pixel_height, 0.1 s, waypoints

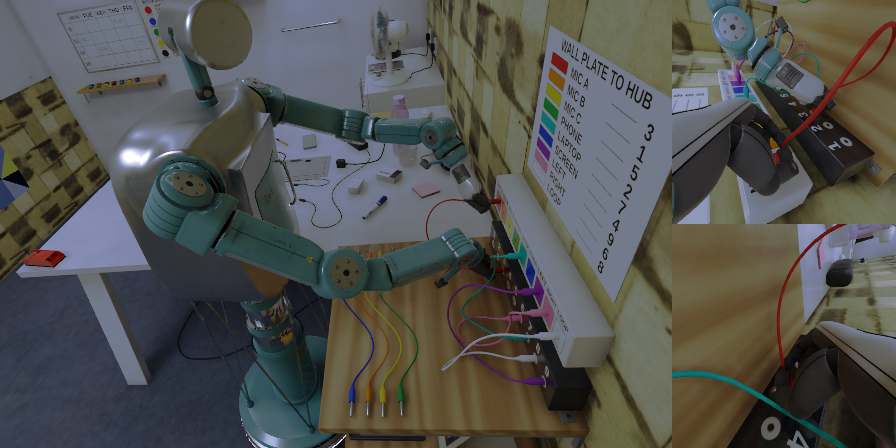R 287 754 705, 63 77 -13, 6 12 99, 0, tips 19 38 104, 19 52 106, 7 45 63. L 294 611 804, 65 76 4, 9 -12 99, 0, tips 18 -38 104, 20 -52 106, 7 -45 63. Base. Camera 778, -9 60 79, 99 15 0

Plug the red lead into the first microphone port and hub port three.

R492272027500501501500t501515493i503486492m500500501 L487203170499499501501t502485493i503514492m500500500 B500500500
